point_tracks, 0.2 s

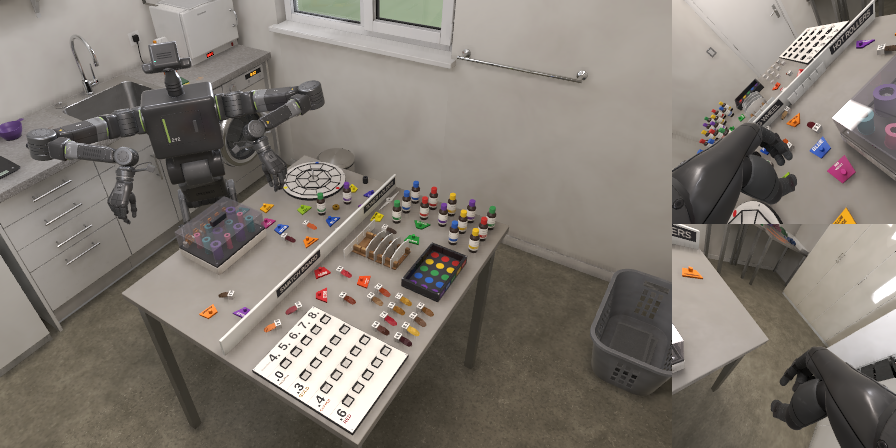R -749 -23 1916, 5 77 63, -24 62 -74, 12, tips 15 27 124, 15 66 125, 6 43 74, -10 40 66, -21 39 60. L -237 -148 2023, 5 77 64, -69 -43 58, 20, tips 15 -29 124, 24 -64 126, 7 -64 125, -10 -40 66, -22 -40 59. Base. Camera 1313, -6 -77 -63
0: (119.8, 190.1, 1.841)
1: (132.4, 214.1, 1.928)
2: (127.7, 219.5, 1.904)
3: (0.015, 0.027, 0.124)
4: (0.015, 0.066, 0.125)
5: (0.006, 0.043, 0.074)
6: (-0.010, 0.040, 0.066)
7: (-0.021, 0.039, 0.060)
10: (269.4, 158.4, 1.947)
11: (270.4, 182.8, 2.035)
12: (276.8, 186.8, 2.012)
13: (0.015, -0.029, 0.124)
14: (0.024, -0.064, 0.126)
15: (0.007, -0.064, 0.125)
16: (-0.010, -0.040, 0.066)
17: (-0.022, -0.040, 0.059)
base: (0.000, 0.000, 0.000)

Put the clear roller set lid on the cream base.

0: (119.8, 190.1, 1.841)
1: (132.4, 214.1, 1.928)
2: (127.7, 219.6, 1.904)
3: (0.015, 0.028, 0.124)
4: (0.015, 0.065, 0.125)
5: (0.006, 0.044, 0.074)
6: (-0.010, 0.040, 0.065)
7: (-0.022, 0.039, 0.059)
10: (269.5, 158.6, 1.946)
11: (270.5, 182.9, 2.034)
12: (276.9, 187.0, 2.011)
13: (0.015, -0.030, 0.124)
14: (0.023, -0.064, 0.126)
15: (0.007, -0.063, 0.125)
16: (-0.010, -0.040, 0.065)
17: (-0.022, -0.040, 0.060)
